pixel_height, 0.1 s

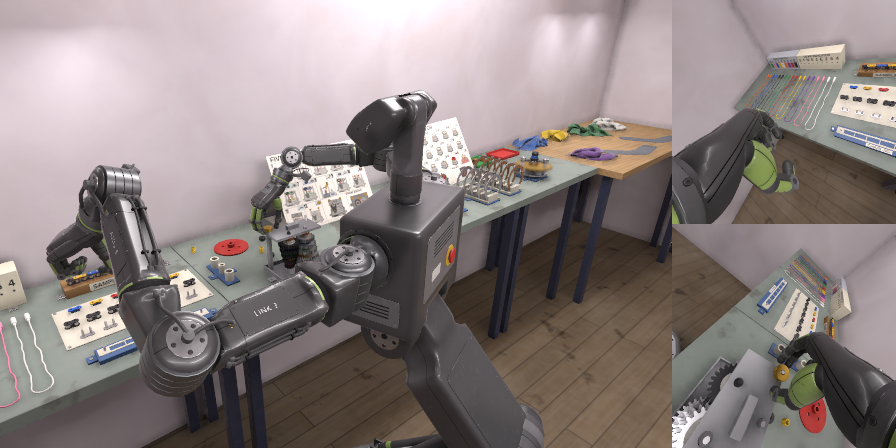R -209 615 1313, 0 100 0, -78 0 -62, 37, tips 15 21 124, 24 73 126, 6 73 125, -10 40 66, -22 39 59. L -456 448 751, 0 98 18, 100 0 0, 23, tips 17 -20 107, 16 -73 108, 6 -44 74, -10 -40 66, -22 -39 60. Base. Camera 769, 0 42 91, 100 1 0

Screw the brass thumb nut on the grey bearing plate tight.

R267226154500485501501t500500500m500501500r500500499l500500500 L088275320500500500501t500500500i500500500m500500500l501500499 B500500500
